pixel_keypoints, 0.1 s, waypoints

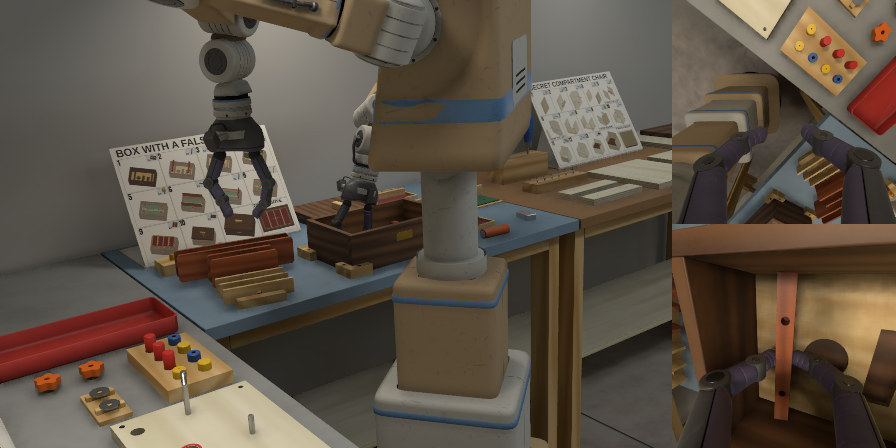R 29 45 1769, -22 97 8, 81 14 57, 10, tips 0 -13 145, 0 14 146. L -150 -25 1260, 6 96 27, -95 -2 31, 34, tips 0 26 146, 0 -25 147. Base. Camera 1381, -7 -96 -27

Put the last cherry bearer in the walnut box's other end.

R524451500505527499519531501t500495501i500505500 L399365500392475500421476501i500500500 B500500500
